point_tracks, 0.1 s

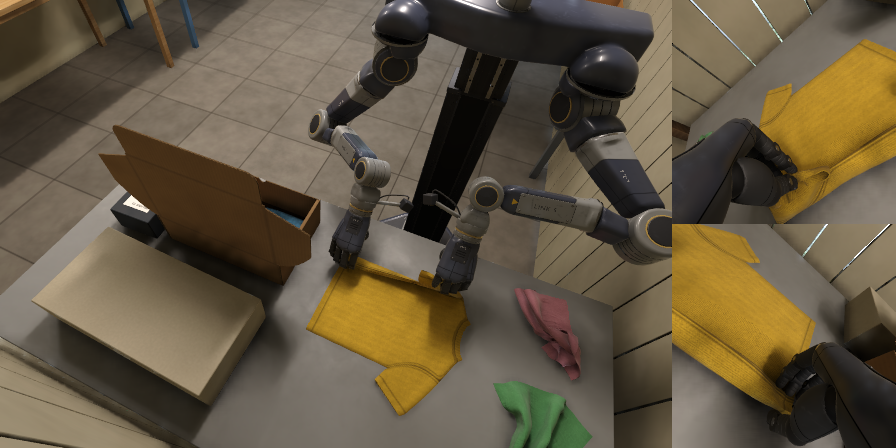R 46 88 978, -4 59 81, -40 73 -55, 25, tips 15 27 124, 21 68 125, 4 66 125, -12 66 122, -28 68 109. L 242 137 875, -3 59 81, 41 -73 55, 0, tips 15 -39 125, 22 -53 126, 3 -48 124, -13 -47 122, -28 -49 109. Base. Camera 1642, 4 -59 -81
0: (356.2, 230.7, 0.881)
1: (355.6, 249.9, 0.990)
2: (349.1, 263.4, 0.965)
3: (0.015, 0.027, 0.124)
4: (0.021, 0.068, 0.125)
5: (0.004, 0.066, 0.125)
6: (-0.012, 0.066, 0.122)
7: (-0.028, 0.068, 0.109)
10: (452.3, 254.7, 0.778)
11: (438.8, 277.7, 0.881)
12: (436.7, 284.6, 0.870)
13: (0.015, -0.039, 0.125)
14: (0.022, -0.053, 0.126)
15: (0.003, -0.048, 0.124)
16: (-0.013, -0.047, 0.122)
17: (-0.028, -0.049, 0.109)
base: (0.000, 0.000, 0.000)

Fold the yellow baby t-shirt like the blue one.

0: (356.3, 230.6, 0.881)
1: (355.2, 251.0, 0.988)
2: (349.7, 262.4, 0.967)
3: (0.015, 0.031, 0.124)
4: (0.021, 0.066, 0.125)
5: (0.004, 0.062, 0.125)
6: (-0.012, 0.061, 0.122)
7: (-0.028, 0.063, 0.109)
10: (452.3, 254.8, 0.778)
11: (438.8, 277.7, 0.881)
12: (436.7, 284.6, 0.870)
13: (0.020, -0.078, 0.104)
14: (0.019, -0.028, 0.115)
15: (0.005, -0.041, 0.119)
16: (-0.012, -0.047, 0.122)
